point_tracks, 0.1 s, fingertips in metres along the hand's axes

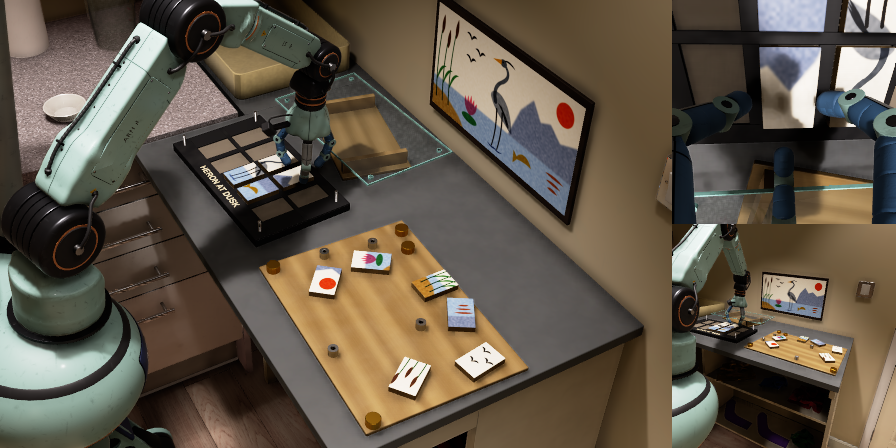R -65 -117 1887, -11 76 64, -5 -65 76, 56, tips 0 -36 147, 32 18 146, -30 17 146. Base. Camera 1171, 0 -77 -64
0: (307.7, 115.0, 1.810)
1: (302.9, 176.3, 1.859)
2: (302.0, 153.5, 1.916)
3 thumb: (0.000, -0.036, 0.147)
4 index: (0.032, 0.018, 0.146)
5 middle: (-0.030, 0.017, 0.146)
base: (0.000, 0.000, 0.000)

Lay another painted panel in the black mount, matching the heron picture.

0: (311.9, 112.0, 1.772)
1: (312.2, 175.3, 1.819)
2: (310.8, 152.2, 1.878)
4 index: (0.031, 0.018, 0.147)
5 middle: (-0.031, 0.018, 0.146)
